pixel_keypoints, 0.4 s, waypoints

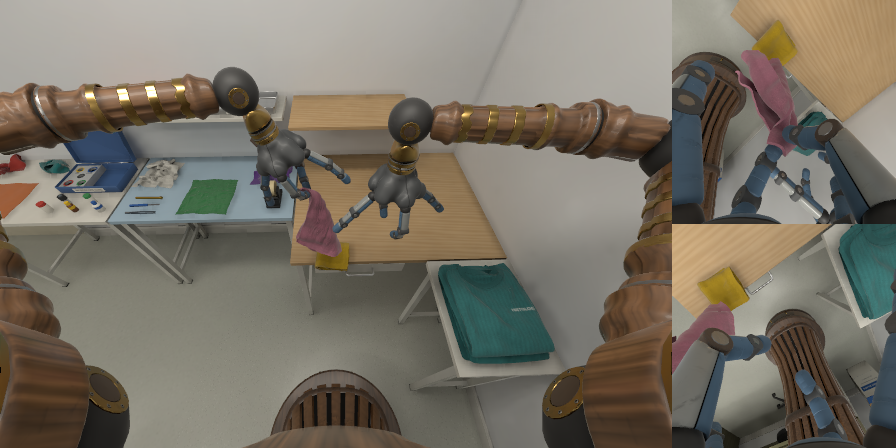R 145 -4 675, 2 66 75, 24 72 -65, 52, tips 0 -36 179, 145 0 158, 0 36 179, -146 0 158. L -81 -90 676, 38 56 74, 0 -80 60, 0, tips 0 11 176, 116 0 177, 0 -9 175, -115 0 177. Base. Head 0 52. Camera 1729, 0 -61 -79

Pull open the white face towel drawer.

R559446503546481506557513497t500500500i500500500m500500500r499500500 L446400502470444505469455498t500480485i500500500m500530477r500500500 B500500500 E500500
